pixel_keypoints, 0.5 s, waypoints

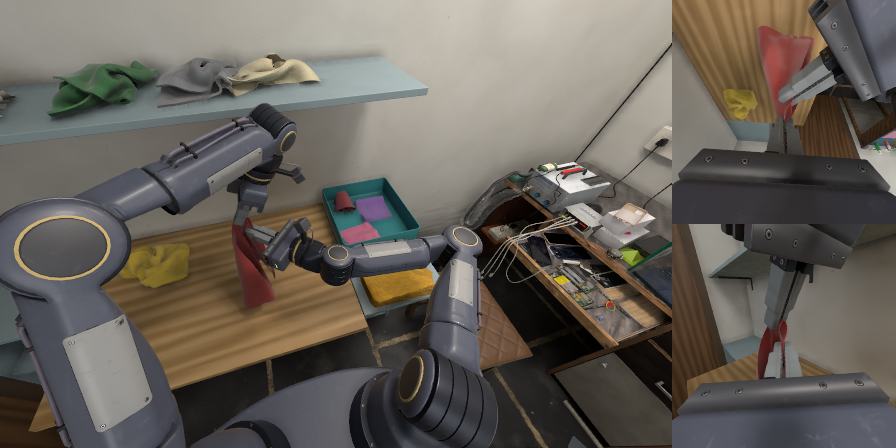R -201 16 591, -90 -33 27, 43 -69 59, 3. L -220 -13 559, -47 70 54, 28 70 -65, 2. Base. Camera 1571, 0 -68 -73

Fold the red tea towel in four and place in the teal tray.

R459535503412515498420502505 L419427498403495499403485499 B500501500
